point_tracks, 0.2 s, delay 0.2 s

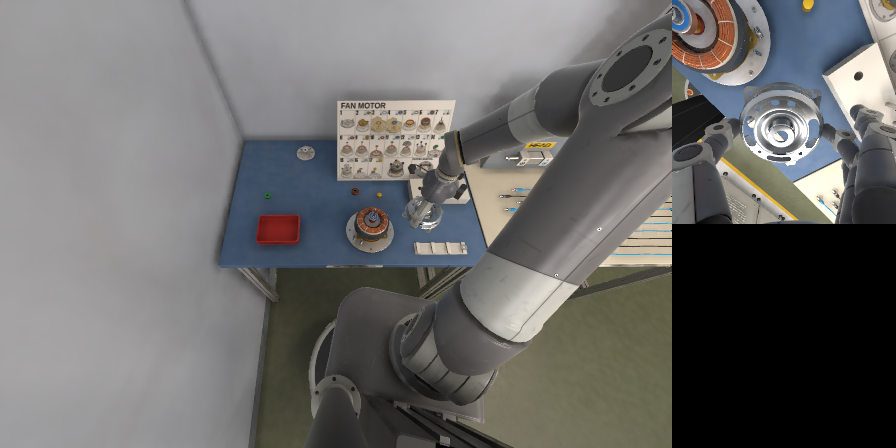R 297 -51 859, 0 46 89, 63 -69 36, 107, tips 0 -70 176, 30 95 176, 0 60 178, -30 95 176. Base. Camera 874, 0 -47 -88
0: (437.6, 186.0, 0.753)
1: (415.1, 220.6, 0.837)
2: (434.3, 194.9, 0.882)
3: (0.000, -0.070, 0.176)
4: (0.030, 0.095, 0.176)
5: (0.000, 0.060, 0.178)
6: (-0.030, 0.095, 0.176)
base: (0.000, 0.000, 0.000)

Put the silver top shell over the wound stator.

0: (436.6, 183.5, 0.731)
1: (420.0, 220.3, 0.813)
2: (427.2, 192.5, 0.862)
3: (0.000, -0.044, 0.177)
5: (0.000, 0.024, 0.173)
6: (-0.030, 0.096, 0.176)
